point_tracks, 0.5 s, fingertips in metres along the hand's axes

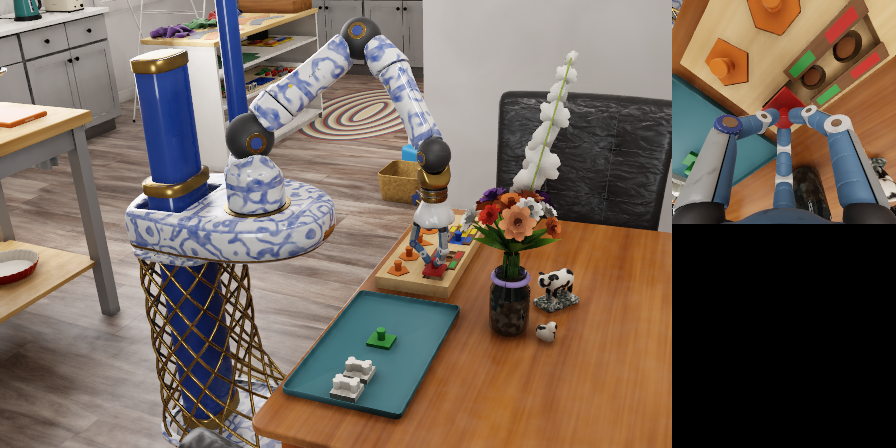R 227 79 1743, 6 91 41, 99 1 -17, 13, tips 0 -14 145, 13 7 145, -12 7 145. Base. Camera 1604, -6 -91 -41
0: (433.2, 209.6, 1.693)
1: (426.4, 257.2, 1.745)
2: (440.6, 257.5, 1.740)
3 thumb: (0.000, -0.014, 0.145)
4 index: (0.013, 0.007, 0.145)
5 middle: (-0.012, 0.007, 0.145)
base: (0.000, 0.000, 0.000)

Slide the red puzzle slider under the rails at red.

0: (434.5, 209.4, 1.697)
1: (430.4, 256.8, 1.749)
2: (439.1, 257.1, 1.745)
3 thumb: (0.000, -0.004, 0.140)
4 index: (0.000, 0.000, 0.137)
5 middle: (0.002, -0.001, 0.138)
